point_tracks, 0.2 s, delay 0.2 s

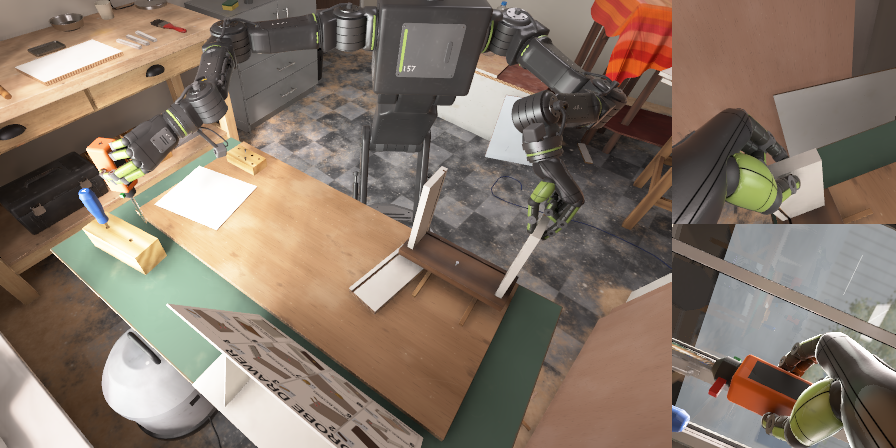R -440 -115 731, -95 23 22, 2 74 -67, 37, tips 16 20 124, 24 73 125, 7 72 125, -10 42 56, -22 42 51. L 392 13 708, -27 86 43, -81 -44 38, 2, tips 16 -35 124, 16 -58 126, 7 -45 63, -10 -43 56, -22 -42 51. Base. Camera 1594, 1 -67 -74
0: (164.8, 148.7, 0.705)
1: (119.1, 156.2, 0.750)
2: (108.0, 174.3, 0.712)
3: (0.016, 0.020, 0.124)
4: (0.024, 0.073, 0.125)
5: (0.007, 0.072, 0.125)
6: (-0.010, 0.042, 0.056)
7: (-0.022, 0.042, 0.051)
10: (572.4, 172.2, 0.656)
11: (532.7, 227.1, 0.712)
12: (544.1, 232.1, 0.704)
13: (0.016, -0.035, 0.124)
14: (0.016, -0.058, 0.126)
15: (0.007, -0.045, 0.063)
16: (-0.010, -0.043, 0.056)
17: (-0.022, -0.042, 0.051)
base: (0.000, 0.000, 0.000)

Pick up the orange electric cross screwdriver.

0: (200.5, 120.0, 0.673)
1: (144.8, 138.2, 0.699)
2: (141.6, 151.4, 0.672)
3: (0.017, 0.054, 0.113)
4: (0.022, 0.055, 0.121)
5: (0.005, 0.055, 0.119)
6: (-0.011, 0.042, 0.056)
7: (-0.021, 0.042, 0.051)
10: (572.7, 172.2, 0.656)
11: (533.2, 227.2, 0.712)
12: (543.8, 231.9, 0.704)
13: (0.023, -0.074, 0.102)
14: (0.025, -0.015, 0.099)
15: (0.007, -0.045, 0.064)
16: (-0.011, -0.042, 0.056)
17: (-0.021, -0.041, 0.051)
